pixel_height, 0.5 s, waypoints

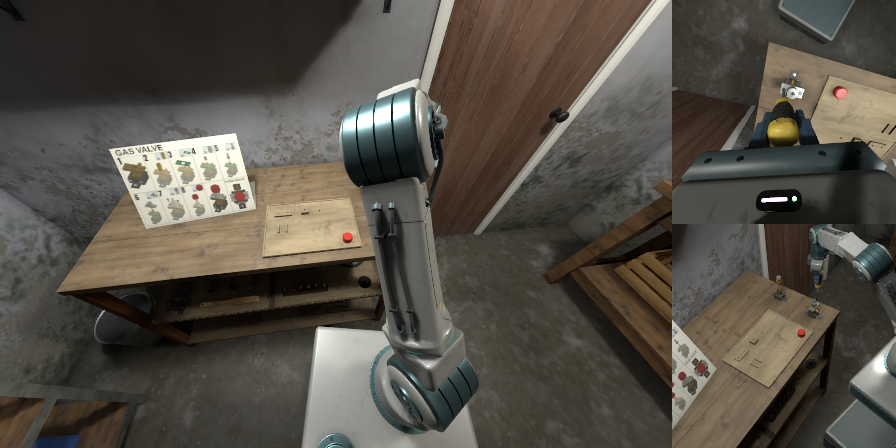R 207 469 543, 0 100 0, -89 1 -45, 32. Camera 691, 0 77 64, 100 0 0

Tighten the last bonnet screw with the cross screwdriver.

R400186226500425500491
